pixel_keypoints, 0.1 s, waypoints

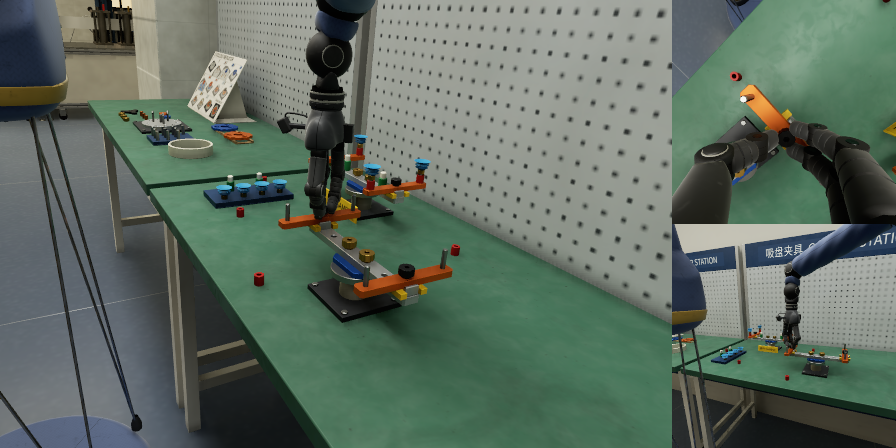R -26 -36 921, -6 92 38, 24 -36 90, 10, tips 0 -18 176, 15 16 177, -15 14 177. Base. Camera 446, 6 -92 -38

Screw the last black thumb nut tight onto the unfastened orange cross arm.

R488374501481470508489468493t500517492i500486494m500488495 B500500500
